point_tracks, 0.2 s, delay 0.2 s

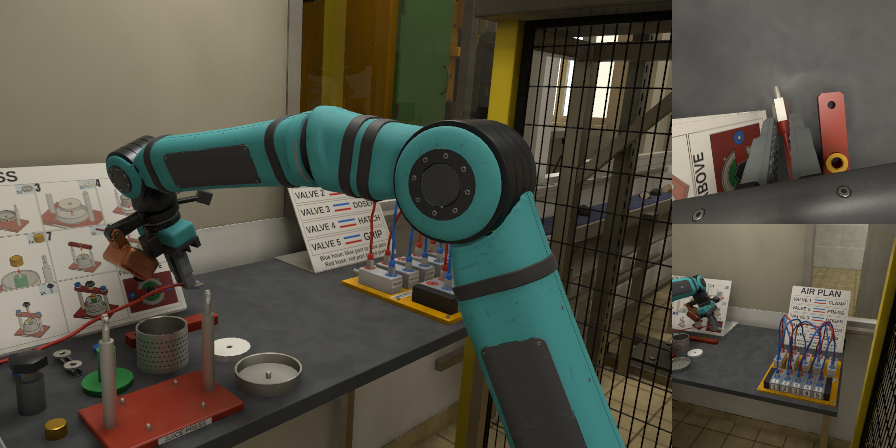R -272 100 993, 19 86 48, 77 18 -62, 12. Base. Camera 402, 4 -97 -22
0: (161.8, 221.5, 0.936)
1: (179.2, 276.5, 1.003)
2: (189.6, 280.8, 0.984)
base: (0.000, 0.000, 0.000)

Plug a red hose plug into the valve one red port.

0: (200.4, 175.3, 0.980)
1: (203.2, 238.3, 1.021)
2: (208.5, 240.7, 1.006)
